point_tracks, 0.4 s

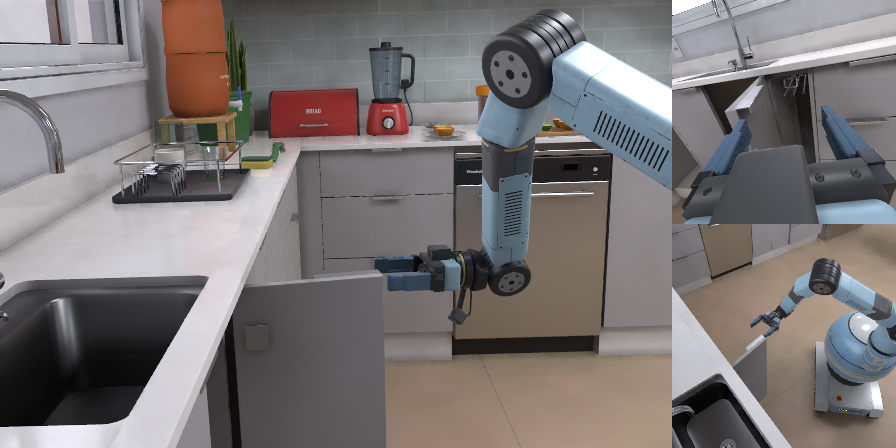R 93 90 1315, -98 4 -17, -18 -23 96, 94. Camera 1269, -3 -97 -23
0: (449.9, 269.4, 1.336)
1: (394.5, 282.3, 1.260)
2: (379.1, 263.9, 1.370)

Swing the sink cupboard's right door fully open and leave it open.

0: (488.6, 253.8, 1.350)
1: (437.5, 280.7, 1.281)
2: (418.8, 262.9, 1.390)
